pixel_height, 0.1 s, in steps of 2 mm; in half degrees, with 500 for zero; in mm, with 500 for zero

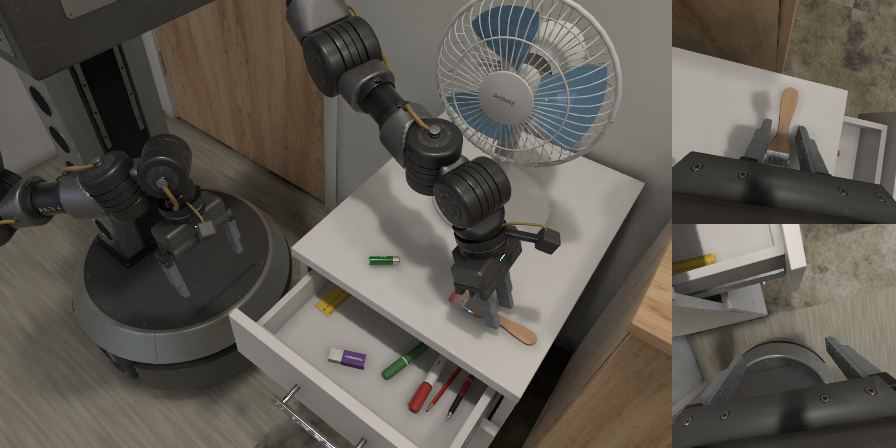R -208 700 536, 16 98 -13, -63 0 -78, 110. L 246 647 418, 33 91 -26, -62 0 -78, 34. Camera 1272, 1 74 67, 100 -1 0

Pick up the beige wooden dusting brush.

R209266286 L497311309
